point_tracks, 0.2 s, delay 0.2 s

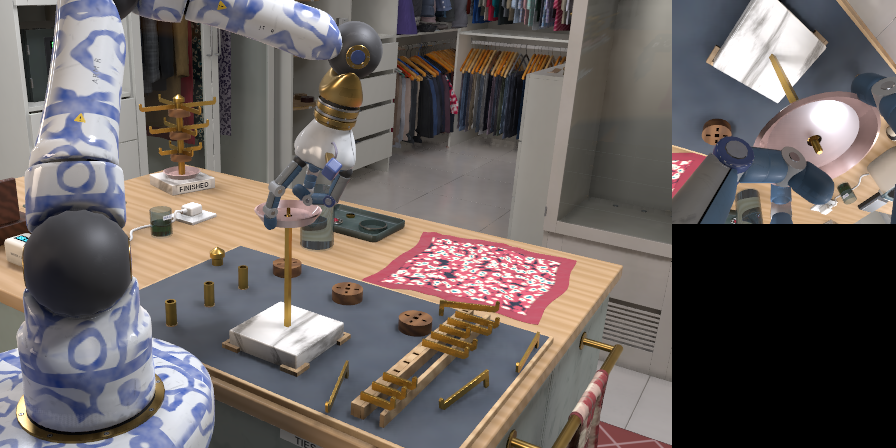R -44 -12 1048, -27 87 42, -87 -41 27, 80, tips 0 23 107, 54 28 148, -53 28 149. Base. Camera 572, 3 -94 -34
0: (327.0, 140.2, 0.997)
1: (335.0, 228.7, 1.034)
2: (276.6, 201.4, 1.061)
3: (0.000, 0.023, 0.107)
4: (0.054, 0.028, 0.148)
5: (-0.053, 0.028, 0.149)
base: (0.000, 0.000, 0.000)

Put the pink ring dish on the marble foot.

0: (326.9, 145.4, 1.000)
1: (330.3, 231.4, 1.039)
2: (280.9, 208.1, 1.062)
3: (0.000, 0.024, 0.108)
4: (0.041, 0.026, 0.149)
5: (-0.040, 0.025, 0.149)
